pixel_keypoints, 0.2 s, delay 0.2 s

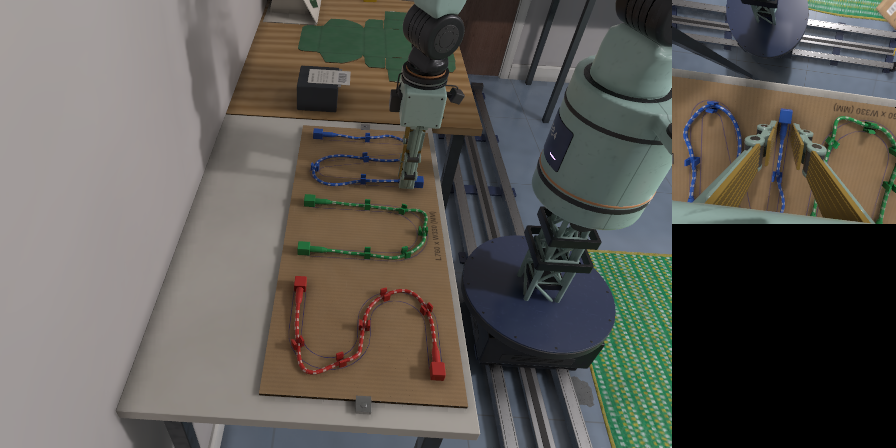R 162 -114 1171, -4 71 70, -5 70 -72, 27. Camera 757, 4 -72 -70

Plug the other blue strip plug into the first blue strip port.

R591339478581394487583422472
